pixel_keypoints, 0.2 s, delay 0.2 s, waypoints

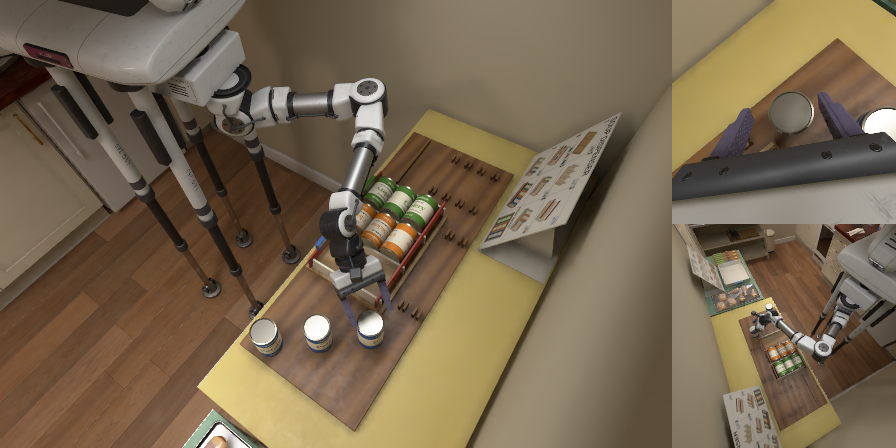R 80 204 991, 34 91 25, -90 39 -20, 80. Base. Camera 1093, -6 -55 -83

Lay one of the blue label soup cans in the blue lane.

R516569514551625508513652510 B500500500
